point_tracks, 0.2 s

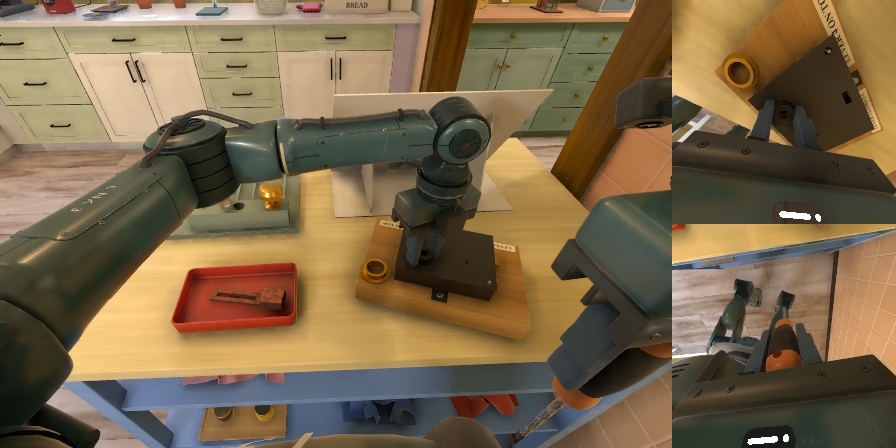R 169 87 205, 0 75 66, 99 -10 11, 33. L 139 46 515, 0 74 67, 92 -26 29, 28. Base. Head 19 42. Camera 468, 0 -74 -67
0: (768.1, 215.1, 0.126)
1: (562.6, 366.0, 0.202)
2: (637.4, 354.1, 0.208)
10: (438.3, 191.1, 0.434)
11: (434.6, 247.7, 0.522)
12: (409.4, 256.2, 0.508)
base: (0.000, 0.000, 0.000)
head: (0.340, 0.733)

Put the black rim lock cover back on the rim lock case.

0: (769.1, 214.7, 0.126)
1: (586.7, 362.2, 0.204)
2: (614.9, 357.7, 0.206)
10: (438.3, 191.1, 0.434)
11: (439.0, 246.2, 0.524)
12: (404.7, 257.8, 0.506)
head: (0.338, 0.732)
